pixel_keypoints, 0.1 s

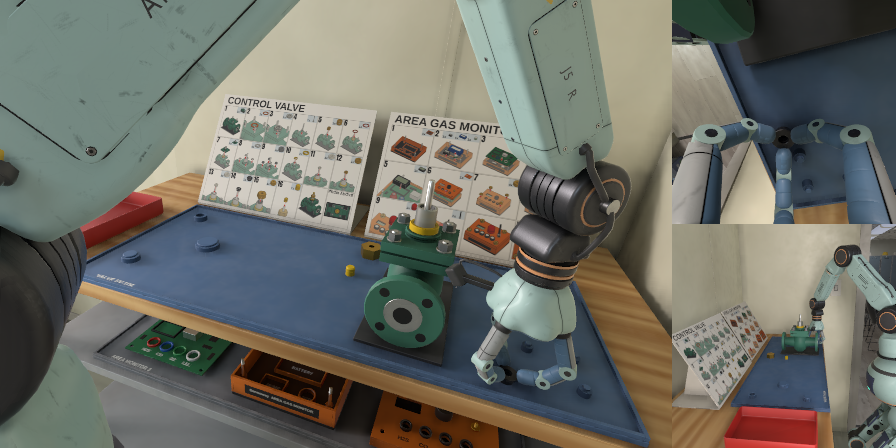R 221 194 485, -7 91 41, 89 -13 44, 20, tips 0 -19 133, 15 8 133, -16 9 133. Base. Camera 1238, 6 -91 -41

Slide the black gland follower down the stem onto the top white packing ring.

R695607500661725507675717493t500503498i494497496m506497496
